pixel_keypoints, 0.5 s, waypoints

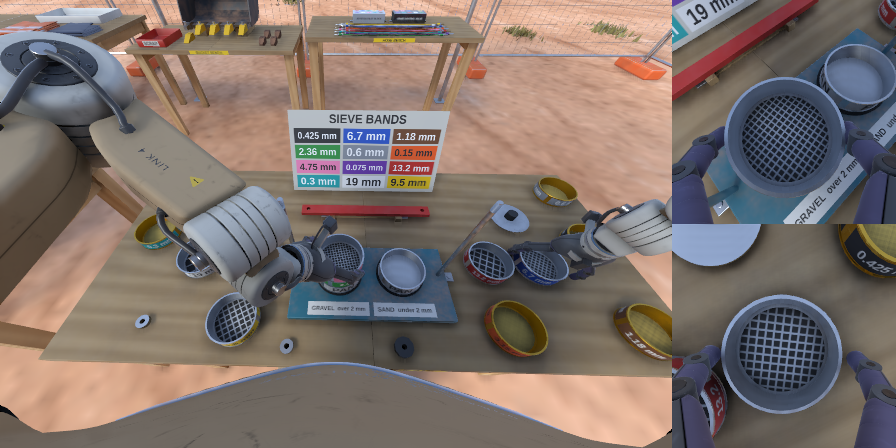R 518 97 559, 15 39 91, 86 41 -31, 120, tips 0 -68 146, 0 69 147. L 4 72 488, 43 7 90, 75 53 -39, 101, tips 0 59 147, 0 -58 147. Base. Camera 540, 0 -60 -80

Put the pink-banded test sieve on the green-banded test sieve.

R746536501677540497735575505t500506500i500491500 L471554500523575497480523503t500503500i500497500 B500500500
